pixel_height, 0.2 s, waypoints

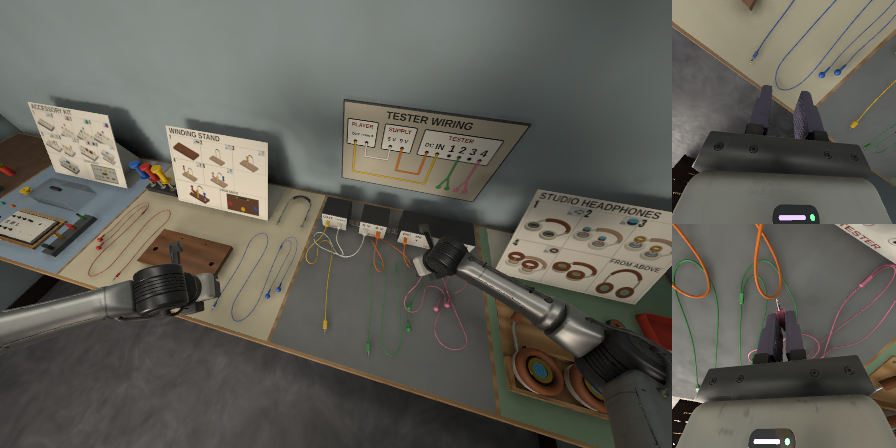R 275 665 307, -1 96 28, 95 -8 30, 8. L -322 557 190, -7 95 30, 97 -1 26, 30. Base. Head 0 54. Camera 736, 0 81 58, 100 0 0

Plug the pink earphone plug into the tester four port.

R439266073496521502492 L207290179 B500500500
